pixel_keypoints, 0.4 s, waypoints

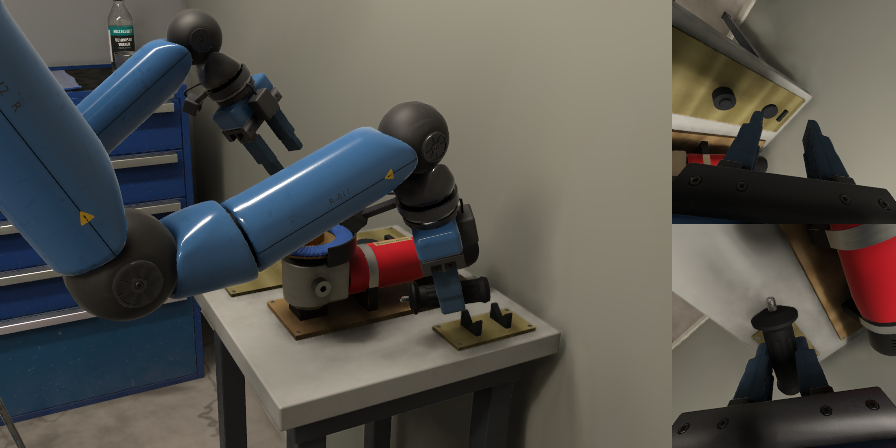R 139 84 866, 26 78 57, -3 -58 81, 28. L -82 -106 1096, 51 68 52, 45 -73 52, 46. Base. Camera 449, 2 -93 -36

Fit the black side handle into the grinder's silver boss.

R536503469576612491579592460 L402307500 B500500500
